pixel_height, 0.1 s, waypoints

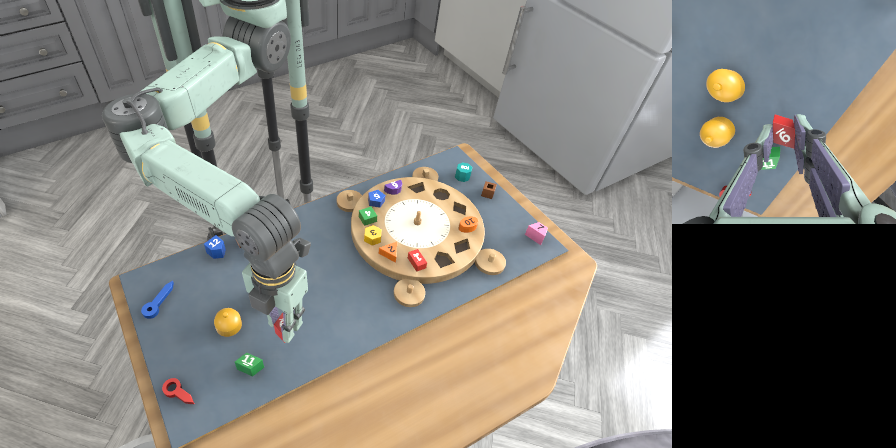R -92 757 438, 1 100 0, 87 -1 -50, 25. Base. Camera 838, 0 75 66, 100 0 0

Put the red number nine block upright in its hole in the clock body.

R290308102500500500491 B499500500
